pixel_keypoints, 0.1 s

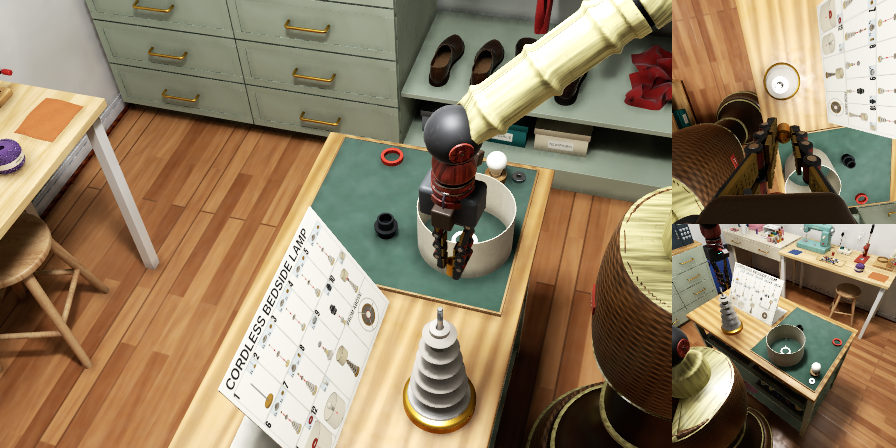R 189 59 1292, 10 65 75, -88 -29 37, 18. Base. Camera 1383, -9 -66 -75

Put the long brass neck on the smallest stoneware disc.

R612487493620565493602556492 B500500500
